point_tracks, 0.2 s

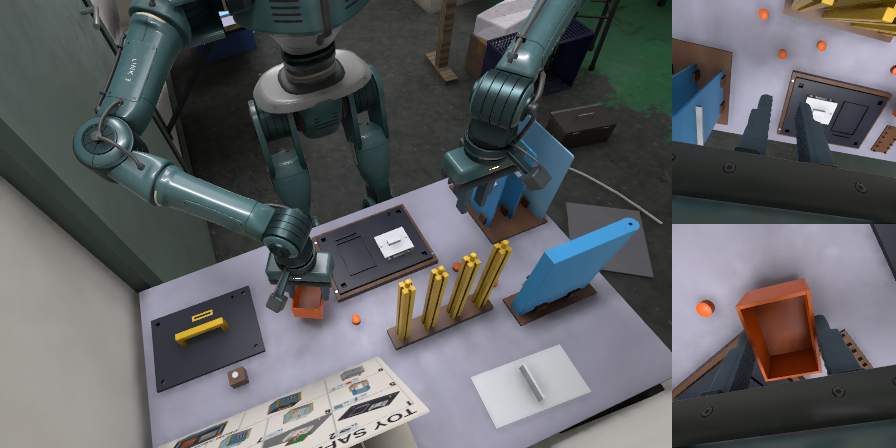R -52 134 776, 10 58 81, -99 -3 15, 55. L 228 -37 669, 10 57 81, -93 35 -13, 24. Base. Camera 768, -10 -58 -81
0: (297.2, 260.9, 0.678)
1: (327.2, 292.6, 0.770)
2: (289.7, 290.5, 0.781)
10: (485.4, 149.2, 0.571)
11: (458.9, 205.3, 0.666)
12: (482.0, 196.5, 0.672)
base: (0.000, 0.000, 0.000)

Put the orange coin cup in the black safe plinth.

0: (316.4, 240.5, 0.693)
1: (341.2, 271.5, 0.788)
2: (308.4, 274.6, 0.792)
10: (485.5, 149.2, 0.571)
11: (459.0, 205.3, 0.666)
12: (482.0, 196.5, 0.672)
